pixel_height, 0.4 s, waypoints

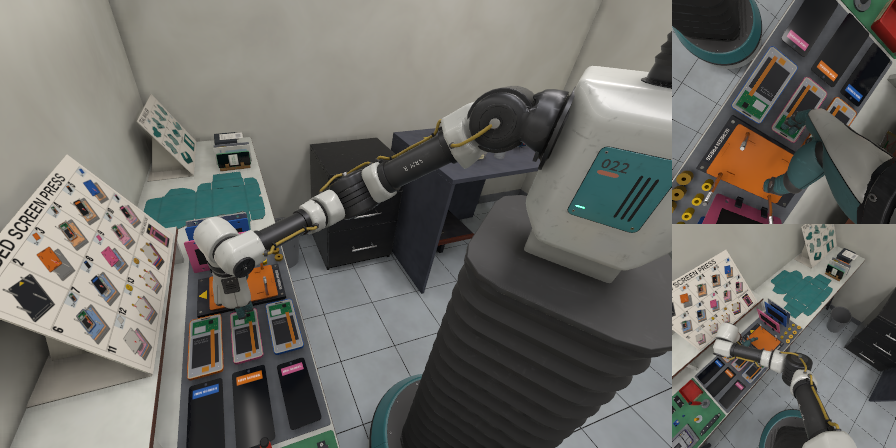R -217 614 540, -16 73 67, 21 69 -70, 84, tips 15 -2 124, 24 97 125, 6 97 125, -10 40 62, -21 39 58. Base. Camera 702, 2 60 80, 100 -3 0

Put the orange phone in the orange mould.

R234302099479543512501t500500500i500500500m500500500r500500503l500500501 B500500500
